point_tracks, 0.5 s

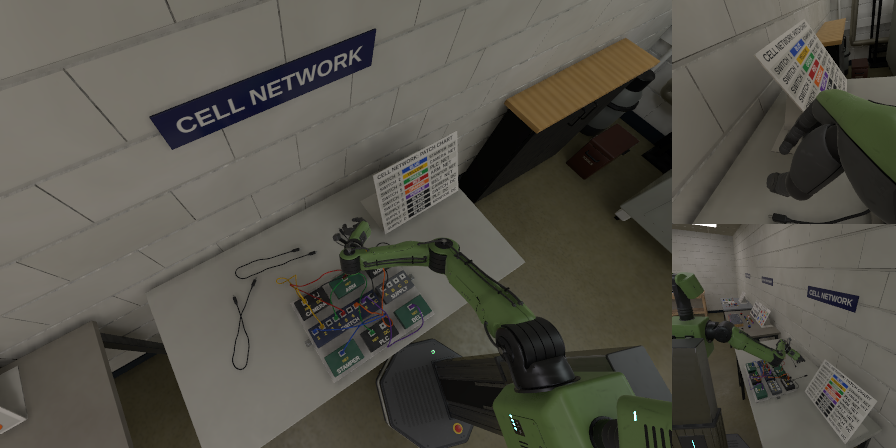R 53 -3 1193, -38 -28 88, 83 -52 20, 15, tips 15 26 124, 15 67 126, 6 44 74, -10 40 66. Base. Camera 2116, 2 -42 -91
0: (363.8, 232.0, 1.087)
1: (345.2, 224.7, 1.189)
2: (352.8, 219.9, 1.196)
3: (0.015, 0.026, 0.124)
4: (0.015, 0.067, 0.126)
5: (0.006, 0.044, 0.074)
6: (-0.010, 0.040, 0.066)
base: (0.000, 0.000, 0.000)

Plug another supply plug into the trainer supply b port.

0: (362.0, 238.1, 1.135)
1: (344.4, 230.4, 1.237)
2: (351.7, 225.8, 1.244)
4: (0.015, 0.068, 0.126)
